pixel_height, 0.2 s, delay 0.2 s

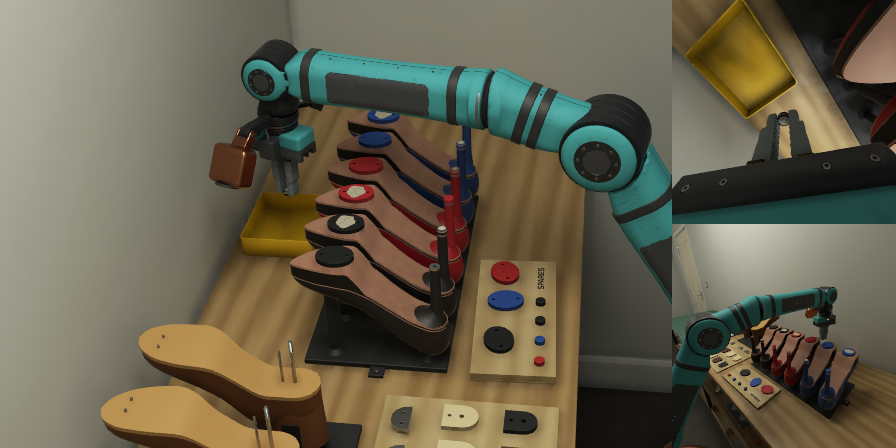R -171 1017 1674, 0 100 0, 82 0 -57, 14. Base. Camera 1174, -5 55 83, 100 8 0

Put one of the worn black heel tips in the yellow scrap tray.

R278227048500484500487 B500500500
